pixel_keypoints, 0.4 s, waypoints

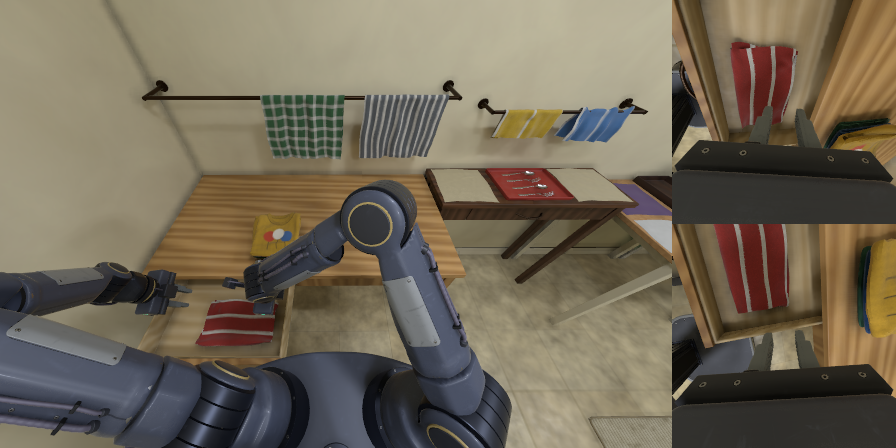R -202 225 685, -17 44 88, 4 -89 45, 29. L -462 226 685, 20 44 88, -5 -89 46, 30. Base. Head 0 49. Camera 1597, 0 -66 -75

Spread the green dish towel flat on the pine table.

R446570454446594469449565468 L324572451362565466359595466 E499500
